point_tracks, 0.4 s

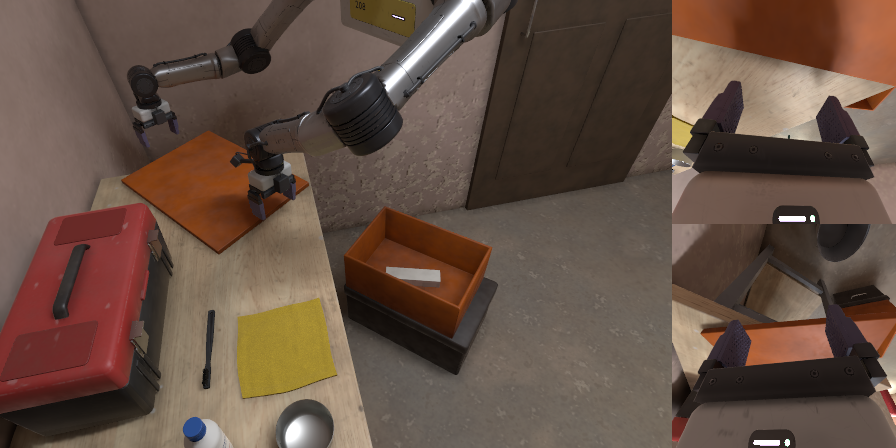R -552 -277 1299, 0 74 67, 65 -51 57, 94. L -154 -53 1038, 2 76 65, 65 -50 57, 92. Base. Camera 1629, -6 -70 -71
0: (147.0, 98.1, 1.219)
1: (141.8, 141.5, 1.267)
2: (174.3, 127.5, 1.331)
10: (267.5, 160.7, 0.960)
11: (289.3, 191.6, 1.070)
12: (256.2, 212.8, 1.006)
base: (0.000, 0.000, 0.000)

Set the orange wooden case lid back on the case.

0: (145.3, 113.3, 1.231)
1: (143.8, 155.6, 1.288)
2: (174.8, 138.4, 1.346)
10: (261.0, 176.7, 0.981)
11: (285.9, 202.0, 1.093)
12: (253.9, 226.2, 1.036)
